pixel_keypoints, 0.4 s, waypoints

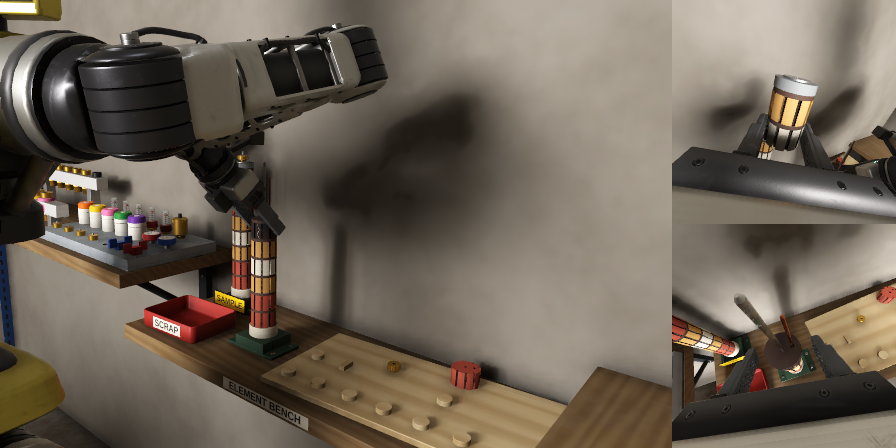R -129 -3 972, 47 64 61, 68 18 -71, 74. L -292 -202 1084, 94 -4 33, 33 21 -92, 44. Base. Camera 442, 3 -98 -21

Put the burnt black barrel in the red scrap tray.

R387426500422494477432499523 L288343499354346503351344495 B500500500
